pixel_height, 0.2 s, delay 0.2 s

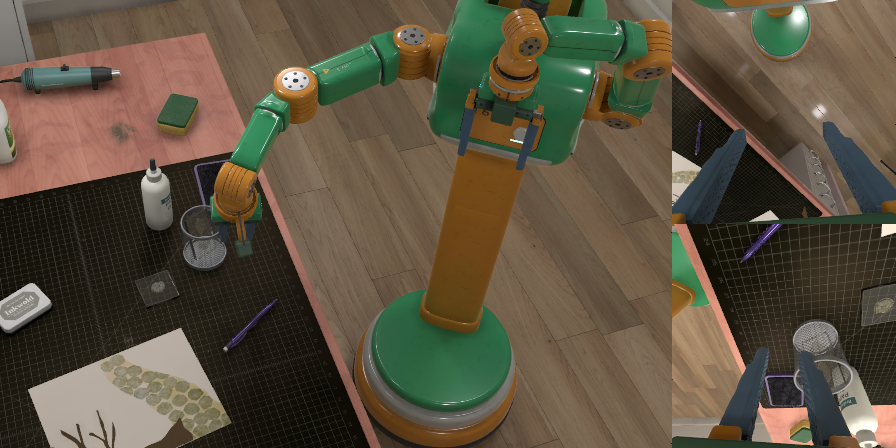R -96 1242 1037, -4 94 33, -99 1 -13, 32. L 303 978 998, 0 100 0, 96 0 -28, 80. Camera 1371, 5 76 65, 100 -6 0

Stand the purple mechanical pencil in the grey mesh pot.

R242261111478527500500 L491153393500500500500
